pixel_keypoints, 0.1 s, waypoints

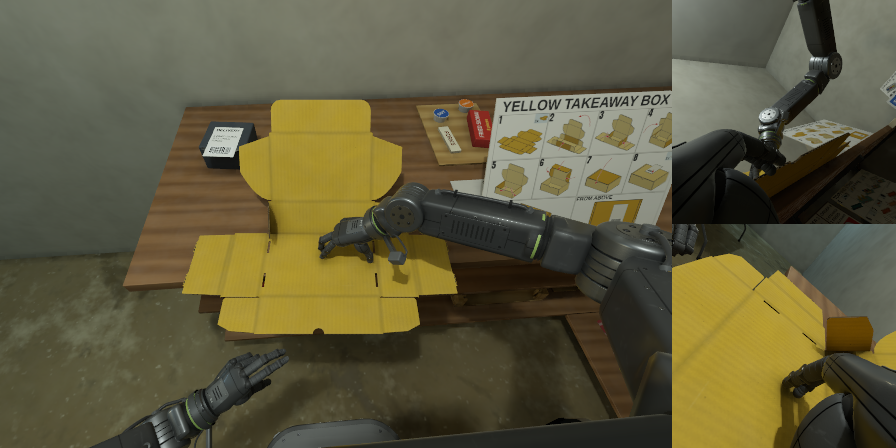R 21 69 683, -3 58 81, -99 -16 7, 81, tips 12 -13 102, 20 89 104, 5 90 105, -8 34 56, -18 33 50. L -118 277 600, 71 -10 69, -41 75 53, 81, tips 13 9 104, 20 -88 104, 5 -88 105, -8 -33 56, -17 -32 51. Base. Head -5 53. Camera 1420, 0 -60 -80

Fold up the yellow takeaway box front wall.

R513503519531555515488545515t496507501m499491503r500500500l501500500 L387730564434713555451672565i501499500m499500500r500500500l500500500 B499500500 E497499
